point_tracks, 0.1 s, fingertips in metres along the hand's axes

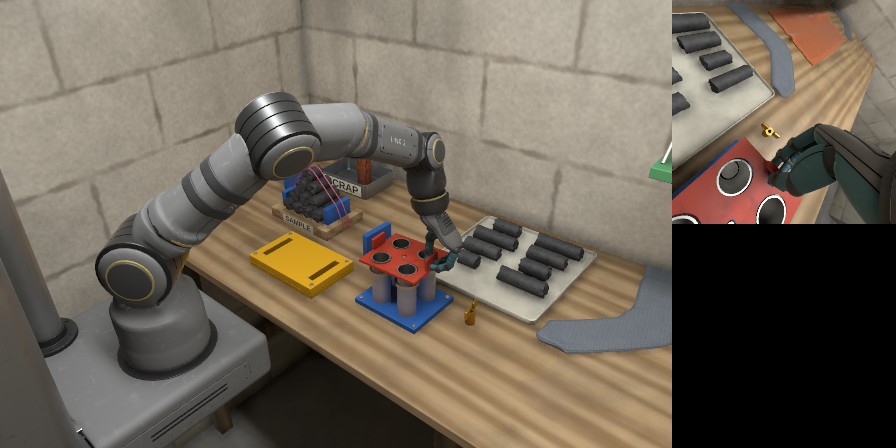R 178 67 1042, -24 66 71, 70 62 -35, 4, tips 12 30 105, 20 46 105, 5 46 105. Base. Camera 734, -6 -86 -51
0: (458.0, 215.7, 0.957)
1: (427.4, 255.7, 1.046)
2: (437.2, 264.1, 1.038)
3 thumb: (0.012, 0.030, 0.105)
4 index: (0.020, 0.046, 0.105)
5 middle: (0.005, 0.046, 0.105)
base: (0.000, 0.000, 0.000)

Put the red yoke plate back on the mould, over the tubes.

0: (460.6, 222.5, 0.958)
1: (428.0, 260.1, 1.048)
2: (436.1, 267.5, 1.042)
3 thumb: (0.013, 0.047, 0.098)
4 index: (0.018, 0.039, 0.103)
5 middle: (0.005, 0.036, 0.100)
